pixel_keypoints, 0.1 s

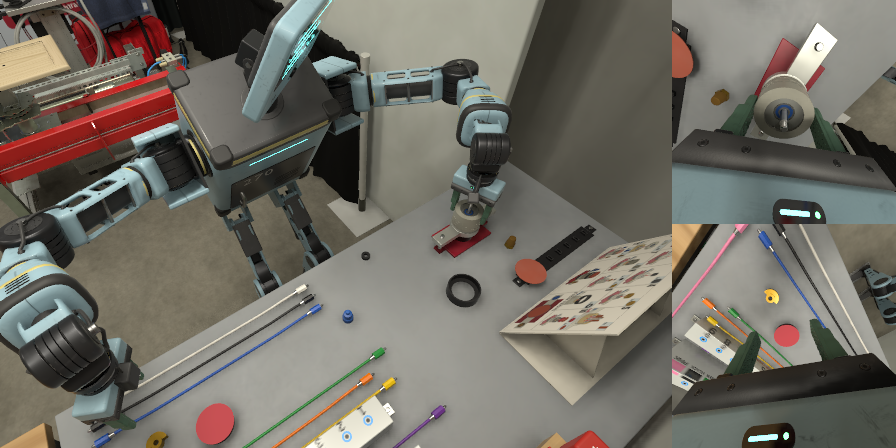R -349 299 683, 4 64 77, -15 -76 64, 70. L 343 -31 1035, 3 64 77, -79 -45 41, 71. Base. Camera 884, -4 -64 -77

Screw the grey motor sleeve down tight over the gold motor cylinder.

R262722500 L642430501621467505640498496 B500500500
